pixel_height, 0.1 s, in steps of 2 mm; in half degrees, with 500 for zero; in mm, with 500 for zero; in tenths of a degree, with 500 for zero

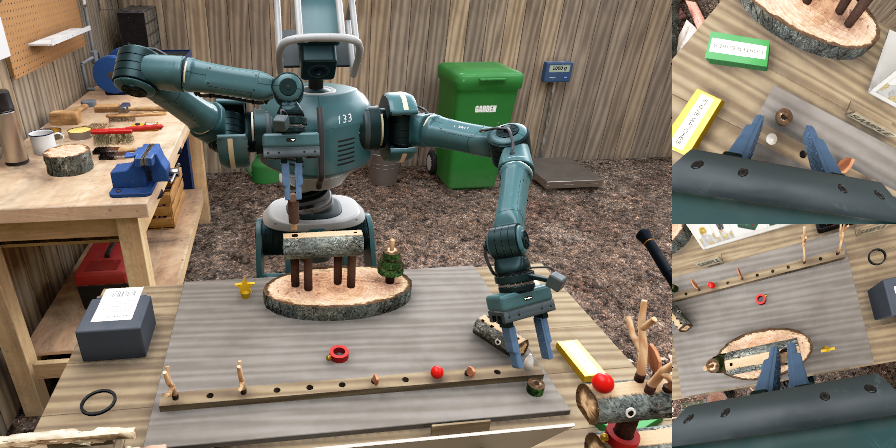R -83 427 965, 5 91 -41, -99 0 -13, 11. L 356 634 722, 20 85 -50, -93 0 -38, 56. Base. Camera 1556, 0 46 89, 100 -1 0

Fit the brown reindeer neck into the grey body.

R292194563500500500490 L531358459 B500500500
